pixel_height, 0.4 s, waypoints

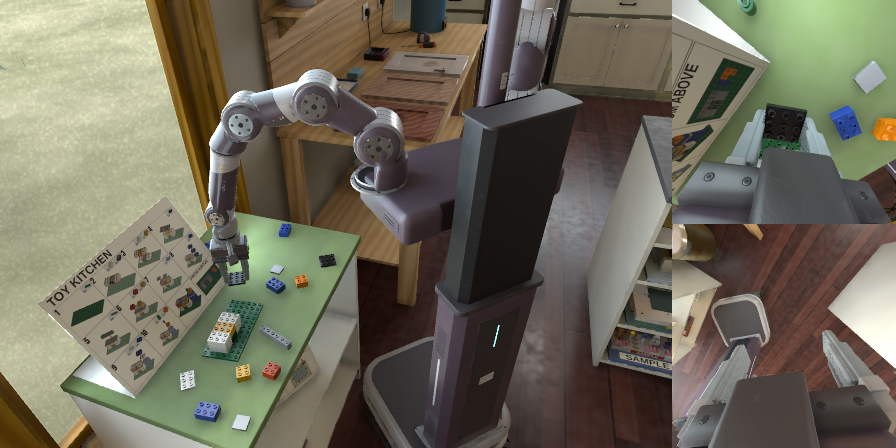R 522 640 1351, 0 100 0, 91 0 41, 94. L -323 884 957, 0 100 1, 99 0 15, 46. Base. Camera 945, -3 60 80, 100 5 0

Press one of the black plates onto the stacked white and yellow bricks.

R514119305500500500500 L223305073500534500490 B500500500
